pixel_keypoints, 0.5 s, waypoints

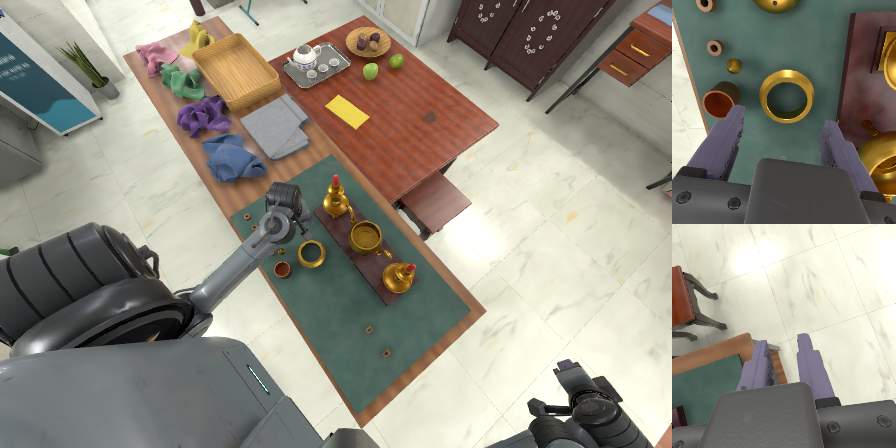R 531 336 579, 50 6 86, 46 83 -32, 26. L -125 11 823, 0 37 93, 91 -39 15, 72. Base. Camera 978, 0 -37 -93

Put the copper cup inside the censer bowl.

R751763499725705499741736499 L454481500473496500447512500 B460499621
